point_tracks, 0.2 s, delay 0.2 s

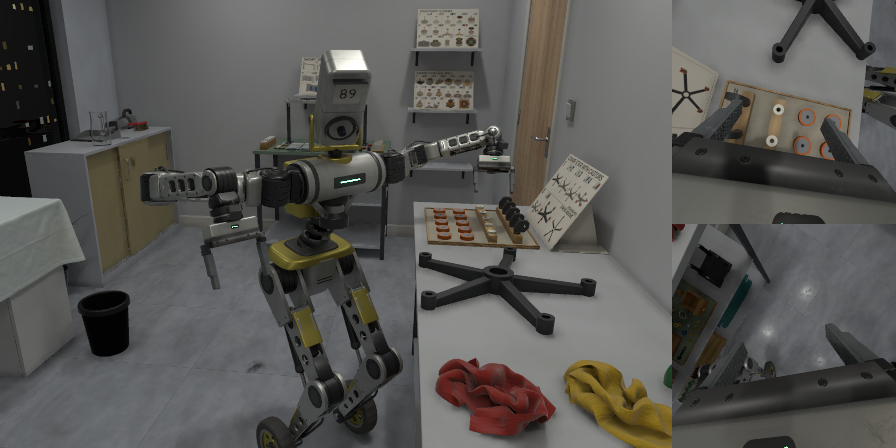R -201 112 1113, 23 97 1, -79 19 -59, 110. L 557 -122 1836, -7 95 -29, -99 -4 11, 110. Base. Camera 634, 0 -95 -31
0: (227.9, 220.8, 1.112)
1: (267.1, 268.2, 1.151)
2: (212.6, 283.2, 1.075)
10: (492.4, 157.1, 1.871)
11: (474.2, 187.8, 1.844)
12: (512.0, 188.9, 1.829)
base: (0.000, 0.000, 0.000)

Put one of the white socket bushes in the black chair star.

0: (228.0, 220.7, 1.113)
1: (267.2, 268.1, 1.152)
2: (212.8, 283.2, 1.075)
10: (492.4, 160.1, 1.873)
11: (479.9, 191.0, 1.843)
12: (506.1, 191.8, 1.833)
